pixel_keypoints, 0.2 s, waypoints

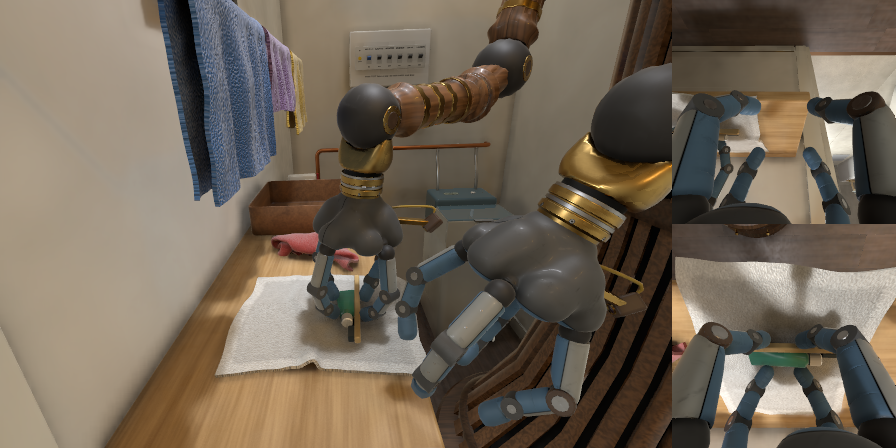R 22 125 541, -7 93 37, -72 21 -66, 51, tips 0 -37 178, 34 -1 177, 0 34 177, -35 1 178. L 120 149 359, -47 82 33, 62 57 -54, 87, tips 0 54 179, 53 0 179, 0 -53 179, -53 0 179. Base. Camera 1202, -3 -93 -36

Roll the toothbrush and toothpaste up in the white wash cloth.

R520514502524607493500626510t500502500i498501499m501497499r504499498 L683578502655775499572650505t500499500i500500500m500502500r502500500 B500500500
